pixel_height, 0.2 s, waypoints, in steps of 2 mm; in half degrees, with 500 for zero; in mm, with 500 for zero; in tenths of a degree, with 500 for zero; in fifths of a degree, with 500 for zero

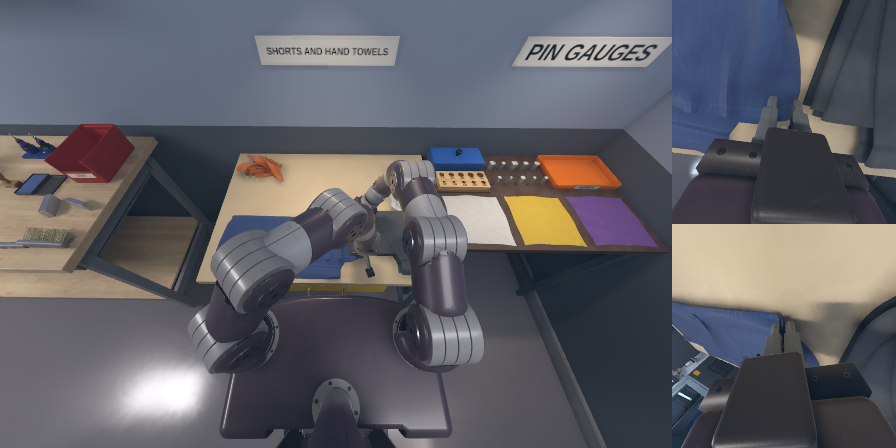R 62 797 510, -47 88 -8, 88 47 0, 7. L 94 798 366, 1 96 28, 100 -1 0, 21. Base. Head 0 58. Camera 1622, 0 85 53, 100 0 0

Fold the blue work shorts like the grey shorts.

R350220412500500500497 L359251411500500500500 B500500500
